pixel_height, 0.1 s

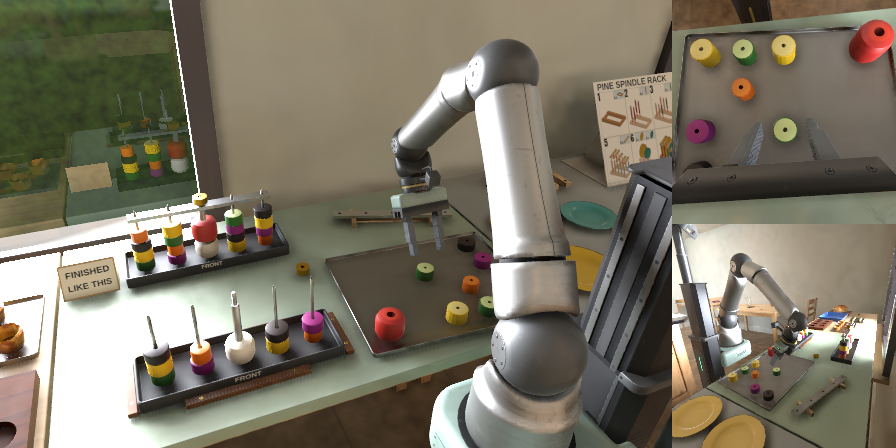R 199 637 918, 18 87 -47, -93 0 -37, 53. Base. Camera 718, 0 53 85, 100 -1 0

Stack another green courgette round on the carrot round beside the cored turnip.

R426248076500500500500 B500500500
